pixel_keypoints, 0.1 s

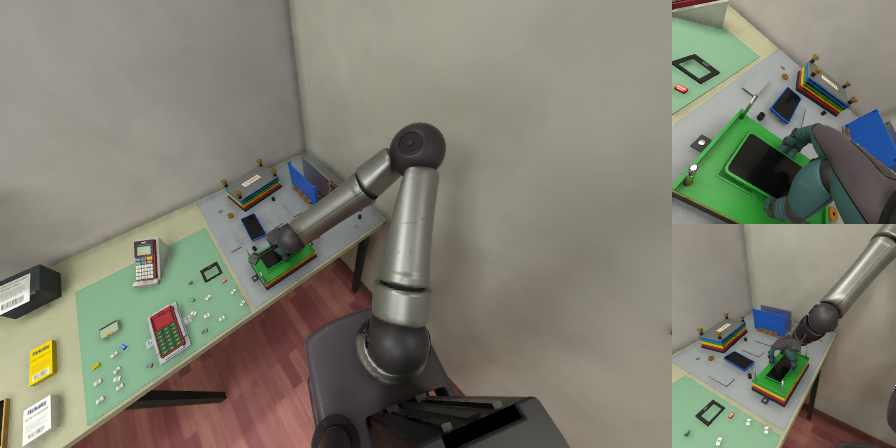R -194 98 786, 0 61 79, -60 -63 49, 60, tips 14 9 124, 25 83 125, 7 84 125, -10 43 56, -22 42 51. Base. Camera 1599, 0 -61 -80

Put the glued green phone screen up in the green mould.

R437510500449550504440531495t501511500i500494500m499495500r500500500l501499500 B500500500
